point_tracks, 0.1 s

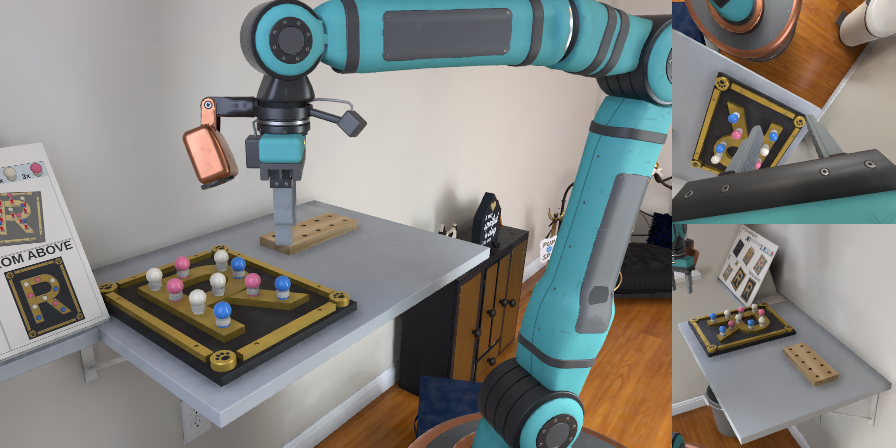R -63 2 691, -1 94 33, 1 33 -94, 60. Camera 437, 1 -94 -33
0: (282.8, 130.0, 0.652)
1: (287.6, 214.6, 0.729)
2: (282.5, 235.6, 0.654)

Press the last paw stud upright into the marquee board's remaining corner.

done
